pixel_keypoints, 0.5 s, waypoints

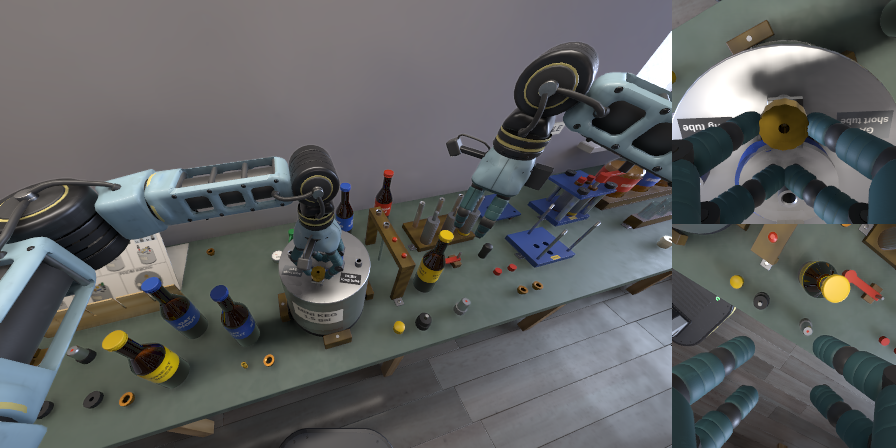R 253 -11 432, 0 70 71, 65 -54 53, 35, tips 18 -26 131, 19 26 131, -19 26 131, -19 -26 131. L -33 86 500, 0 70 71, -98 -14 14, 23, tips 19 20 131, 19 -20 131, -19 -6 127, -19 7 127. Base. Head 0 45. Camera 1370, 0 -70 -71

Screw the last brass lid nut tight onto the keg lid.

R671401499633501503642479496t500500500i500499499m500500500r500500500 L488509474489560493491577464t500489497i500518494m500505497r500495497
